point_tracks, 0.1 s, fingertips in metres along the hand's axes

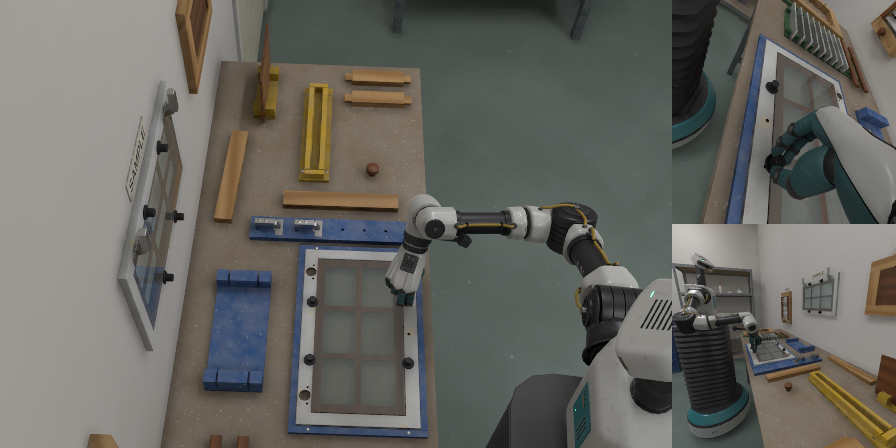R 169 171 1833, -2 57 82, -37 76 -54, 7, tips 15 35 124, 24 58 125, 6 56 125, -10 43 56, -22 42 51. Base. Camera 1657, 3 -57 -82
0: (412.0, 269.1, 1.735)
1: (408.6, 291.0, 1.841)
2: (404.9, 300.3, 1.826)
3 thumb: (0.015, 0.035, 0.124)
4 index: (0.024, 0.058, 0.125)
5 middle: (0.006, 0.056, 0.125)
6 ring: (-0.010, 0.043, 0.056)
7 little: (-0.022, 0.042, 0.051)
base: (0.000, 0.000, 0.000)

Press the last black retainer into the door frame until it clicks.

0: (411.4, 271.7, 1.743)
1: (407.6, 294.6, 1.847)
2: (404.9, 301.5, 1.837)
3 thumb: (0.016, 0.052, 0.118)
4 index: (0.022, 0.048, 0.122)
5 middle: (0.006, 0.048, 0.122)
6 ring: (-0.010, 0.043, 0.055)
